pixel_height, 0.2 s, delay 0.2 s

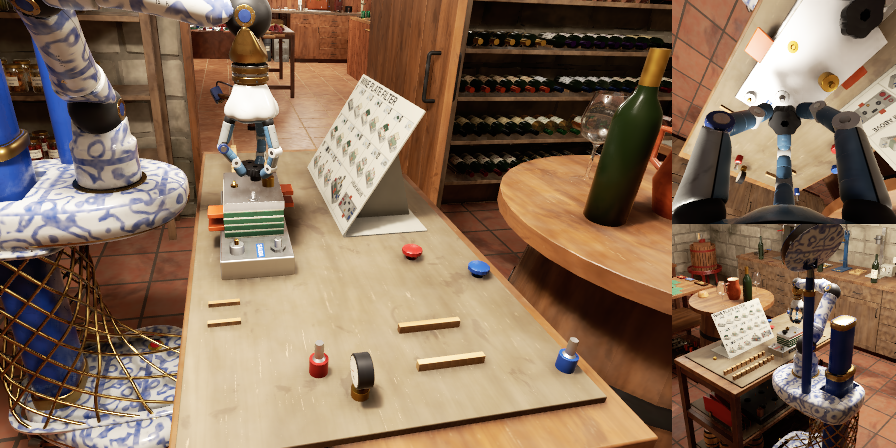R -134 293 794, 1 100 1, 93 -1 37, 32, tips 0 -23 146, 21 13 146, -22 13 146. Base. Camera 479, 2 45 89, 100 -4 0

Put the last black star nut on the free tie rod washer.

R252169182500498500485t500509497i487494495m510495496 B500500500
